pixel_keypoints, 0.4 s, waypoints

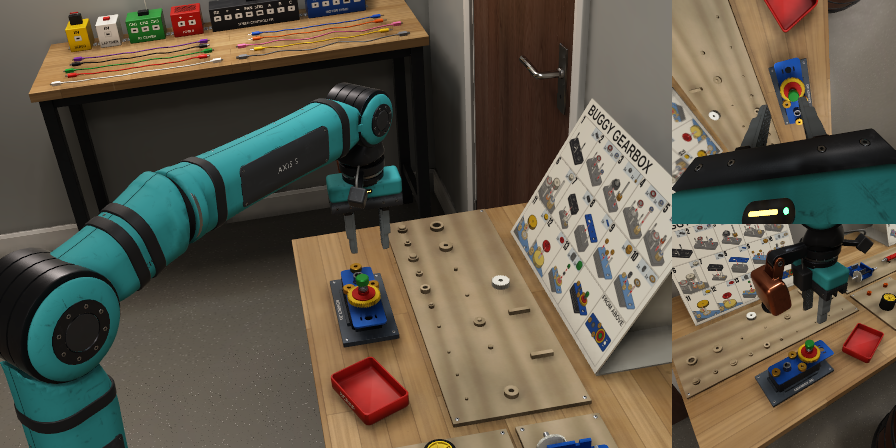R 53 29 1358, 10 84 53, -99 15 -5, 40. Camera 928, -10 -84 -53

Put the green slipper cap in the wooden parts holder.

R527437505551529505515537504
